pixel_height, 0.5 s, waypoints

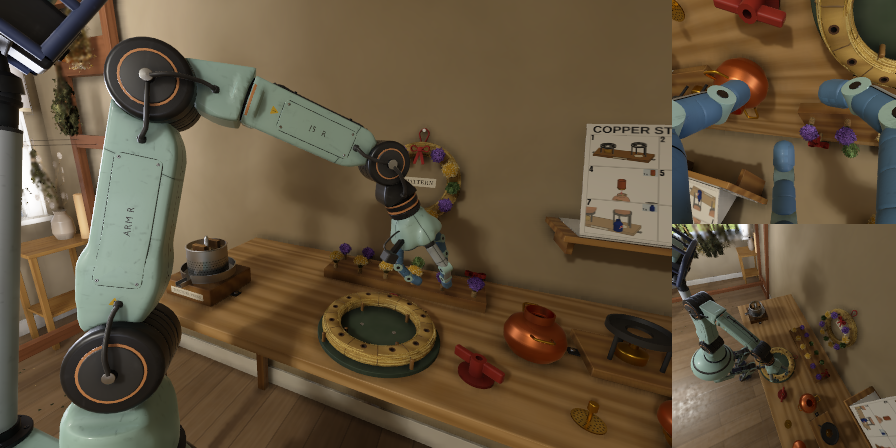R 206 259 549, 50 86 9, -26 5 96, 56, tips 0 -36 147, 31 18 147, -31 18 147. Base. Camera 456, 1 28 96, 100 -3 0

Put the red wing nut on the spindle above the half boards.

R462346082513518494499t500500500i499500500m500500500 B500500500
